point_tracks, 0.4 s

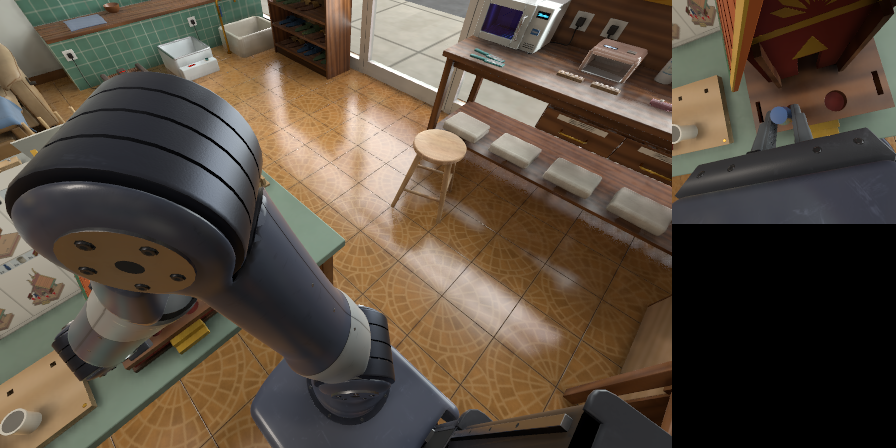R -384 200 573, -38 23 90, 71 -56 44, 23. Base. Camera 684, 0 -61 -79
0: (120.8, 332.4, 0.465)
1: (126.9, 333.8, 0.564)
2: (148.7, 318.2, 0.582)
base: (0.000, 0.000, 0.000)

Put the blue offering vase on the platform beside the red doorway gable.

0: (129.1, 330.7, 0.486)
1: (139.8, 327.7, 0.590)
2: (149.7, 320.7, 0.599)
